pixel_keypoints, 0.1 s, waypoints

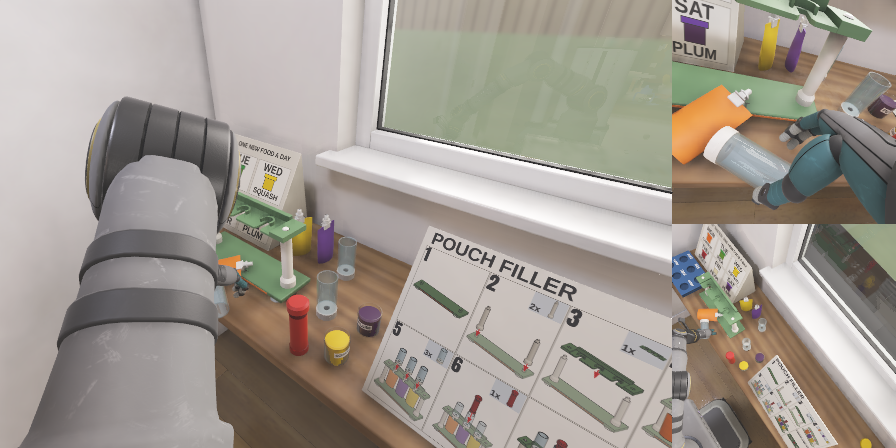R -245 142 692, -35 62 71, 89 -3 46, 60, tips 12 3 105, 18 75 105, 3 75 105. Base. Camera 532, 4 -86 -51

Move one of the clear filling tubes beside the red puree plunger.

R386563525361611523400603521t500499500i500500500m500500500 B500499500
